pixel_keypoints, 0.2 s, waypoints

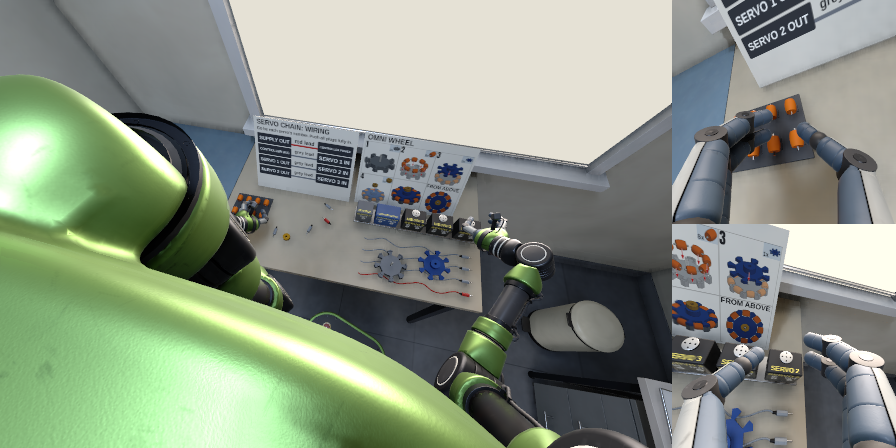R 477 -14 833, 24 -49 84, 95 -4 -30, 43, tips 0 -30 145, 12 29 147, -12 29 147. L -314 -59 1012, 4 -45 89, 83 51 22, 26, tips 0 22 145, 12 -21 147, -12 -21 147. Base. Camera 969, 0 -44 -90

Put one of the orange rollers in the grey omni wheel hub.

R648527534t500500500i500500500m500500500 L412501526426485522419478525t500500500i500500500m500500500 B500500500
